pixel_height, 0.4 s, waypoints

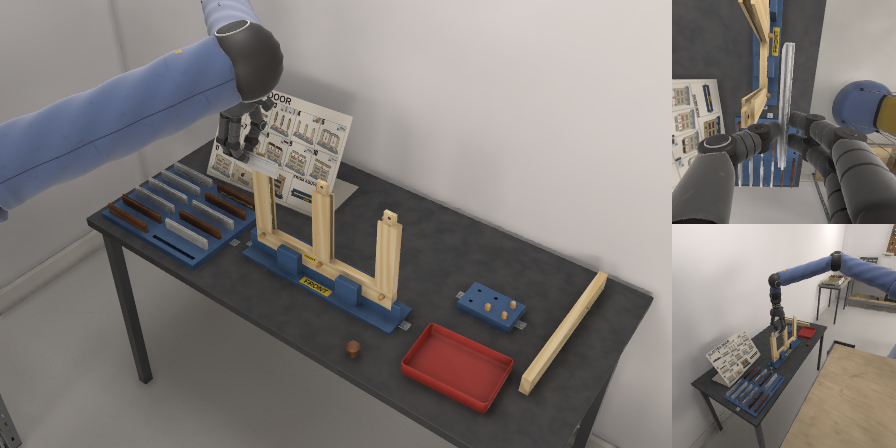R -208 986 1448, -3 100 -4, -59 -5 -81, 5, tips 0 -14 176, 15 13 178, -15 13 178. Base. Camera 1331, 0 64 77, 100 0 0

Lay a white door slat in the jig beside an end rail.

R273140375498501502495t500514493i500489495m500489496 B499500500
